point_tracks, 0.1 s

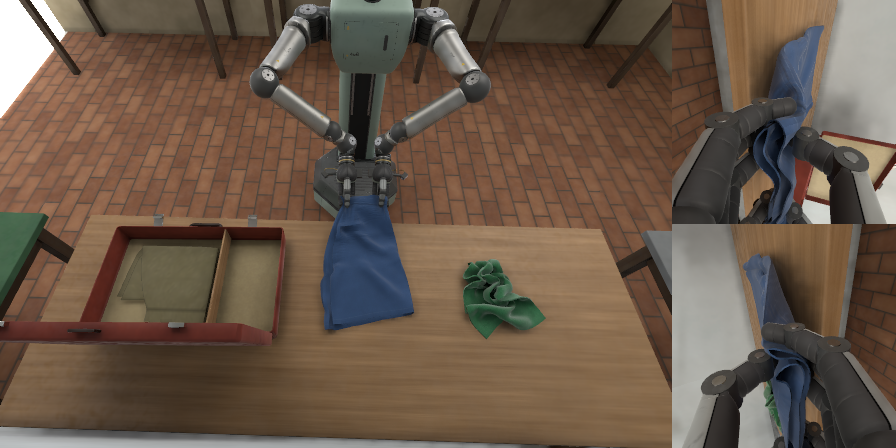R 41 -74 1250, 1 99 -14, 0 14 99, 2, tips 0 -8 145, 23 -9 140, 0 11 149, -23 0 145. L 167 -74 1254, -7 99 -14, 0 -14 -99, 1, tips 0 4 141, 23 1 142, 0 -15 146, -23 -4 143. Base. Camera 1100, 1 -51 -86
0: (345.8, 171.6, 1.266)
1: (346.2, 202.4, 1.239)
2: (346.0, 203.5, 1.260)
3: (0.000, -0.008, 0.145)
4: (0.023, -0.009, 0.140)
5: (0.000, 0.011, 0.149)
6: (-0.023, 0.000, 0.145)
10: (381.6, 171.9, 1.271)
11: (380.3, 202.4, 1.243)
12: (379.5, 203.6, 1.265)
13: (0.000, 0.004, 0.141)
14: (0.023, 0.001, 0.142)
15: (0.000, -0.015, 0.146)
16: (-0.023, -0.004, 0.143)
base: (0.000, 0.000, 0.000)

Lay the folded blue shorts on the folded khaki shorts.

0: (345.9, 166.7, 1.241)
1: (346.3, 198.3, 1.217)
2: (346.2, 199.3, 1.237)
3: (0.000, 0.024, 0.122)
4: (0.023, -0.013, 0.139)
5: (0.000, -0.015, 0.137)
6: (-0.023, -0.013, 0.137)
10: (382.9, 167.8, 1.242)
11: (381.4, 199.4, 1.218)
12: (380.7, 200.4, 1.238)
13: (0.000, -0.018, 0.127)
14: (0.023, 0.006, 0.139)
15: (0.000, 0.006, 0.138)
16: (-0.023, 0.005, 0.139)
